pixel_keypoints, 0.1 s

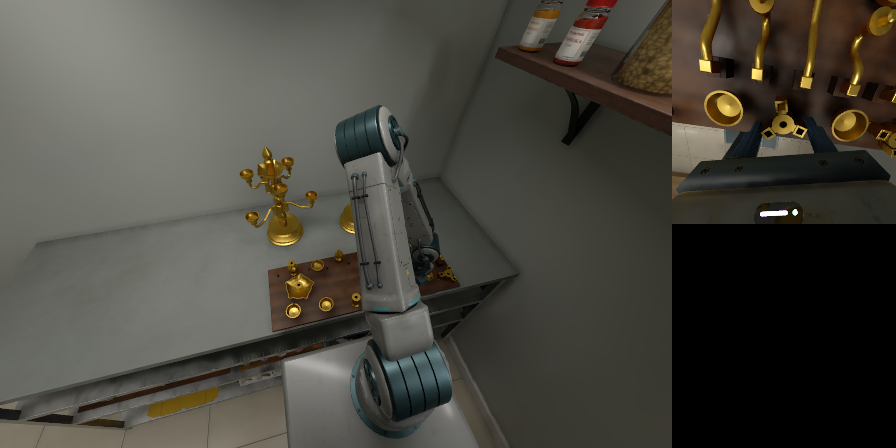R 234 208 818, 0 67 75, 88 -35 31, 61. Base. Camera 783, 0 -66 -75

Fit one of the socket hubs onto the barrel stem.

R580554472562592477580578473 B500500500
